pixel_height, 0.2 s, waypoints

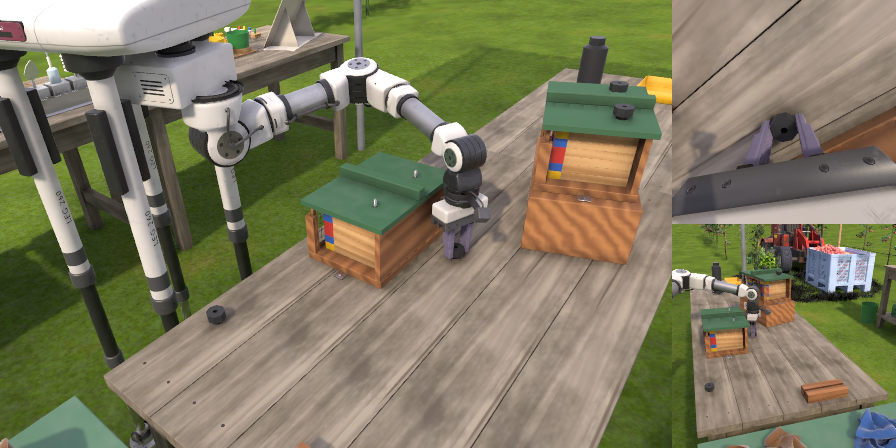R 228 652 918, 0 100 0, -87 0 -49, 33. Base. Camera 672, -3 53 85, 100 5 0

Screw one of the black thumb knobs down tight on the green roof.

R455245028500499500467 B500499500
